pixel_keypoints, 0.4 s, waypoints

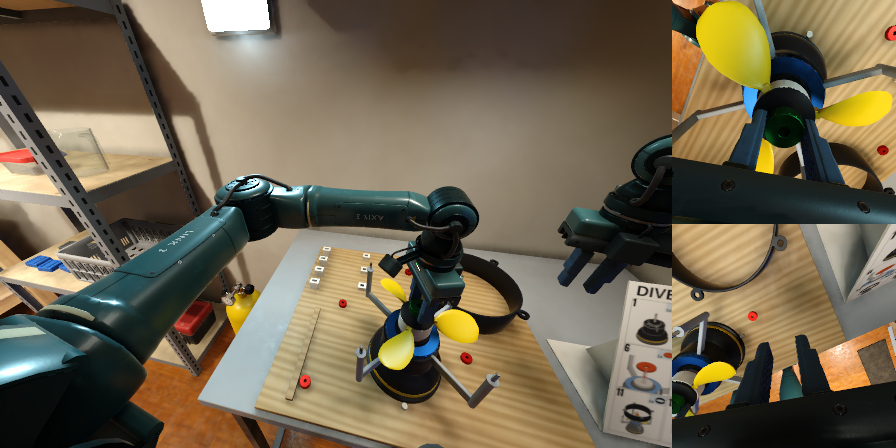R 412 97 380, 0 84 54, 89 25 -38, 24. L 160 160 430, 0 84 54, -9 -54 84, 34. Base. Camera 581, 0 -84 -54

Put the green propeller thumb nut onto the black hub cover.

R790495499724577500757590500 L596553502571602512594646490
